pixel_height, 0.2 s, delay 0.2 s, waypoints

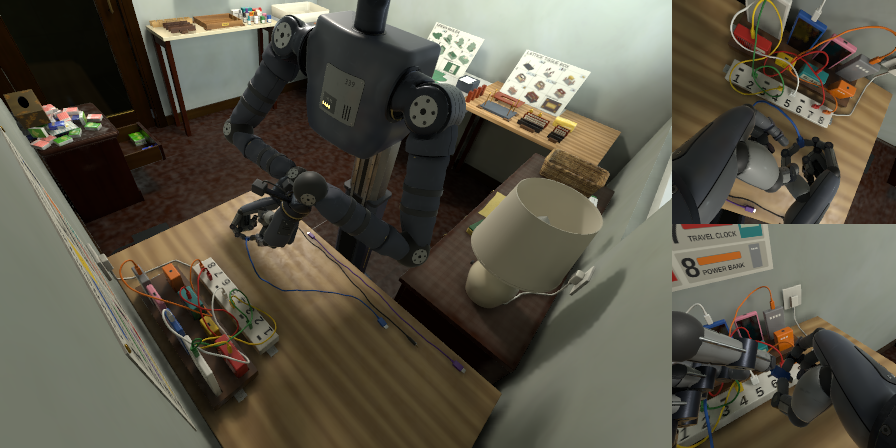R -163 692 570, -11 72 -68, -99 -11 4, 2, tips 18 34 106, 19 58 108, 6 44 63, -10 42 56, -22 42 51. L -122 620 556, -51 60 62, 8 -68 73, 15, tips 15 -26 124, 15 -68 125, 7 -43 74, -10 -40 66, -21 -39 60. Base. Camera 856, 9 72 69, 99 -12 0

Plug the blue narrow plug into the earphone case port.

R246240164500500500498t500504498i501494497m500500500r500499501l501500500 L256229216499500500499t500500500i500500500m500500499r500499499l500500499 B500500499
